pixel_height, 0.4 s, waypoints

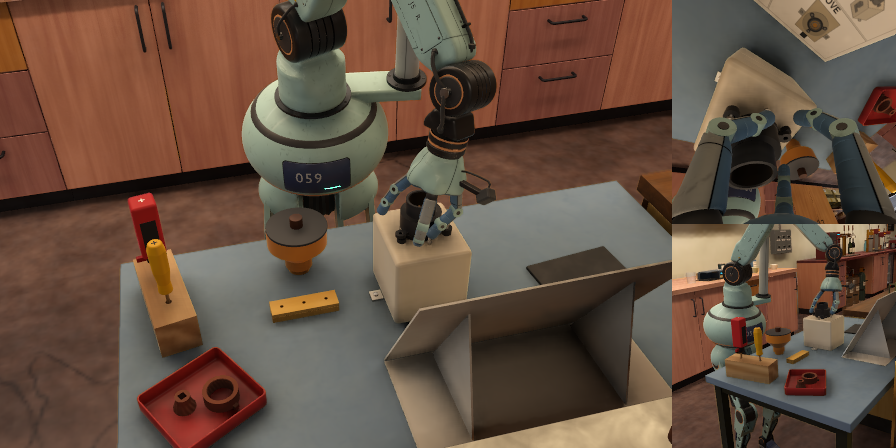R 117 713 901, -21 97 -9, -94 -22 -27, 66, tips 0 -21 146, 18 11 147, -71 41 147. Base. Camera 886, -2 61 79, 100 3 0

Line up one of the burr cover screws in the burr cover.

R423236172500500500501t500498501i500499500m500500500 B500500500
